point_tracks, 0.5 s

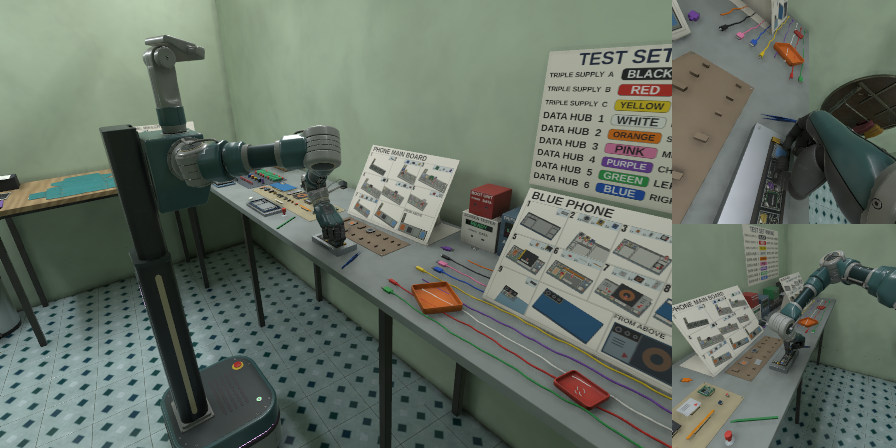R 3 65 1230, 10 93 35, 45 28 -85, 4, tips 18 33 106, 18 60 108, 7 44 74, -9 40 66, -21 40 59. Base. Camera 565, -5 -92 -39
0: (332.4, 208.6, 1.188)
1: (334.4, 241.5, 1.241)
2: (337.6, 243.8, 1.220)
3: (0.018, 0.033, 0.106)
4: (0.018, 0.060, 0.108)
5: (0.007, 0.044, 0.074)
6: (-0.009, 0.040, 0.066)
7: (-0.021, 0.040, 0.059)
base: (0.000, 0.000, 0.000)

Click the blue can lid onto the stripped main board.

0: (332.3, 210.2, 1.189)
1: (334.4, 242.9, 1.242)
2: (338.2, 245.0, 1.223)
3: (0.018, 0.034, 0.106)
4: (0.018, 0.061, 0.108)
5: (0.007, 0.044, 0.075)
6: (-0.010, 0.040, 0.067)
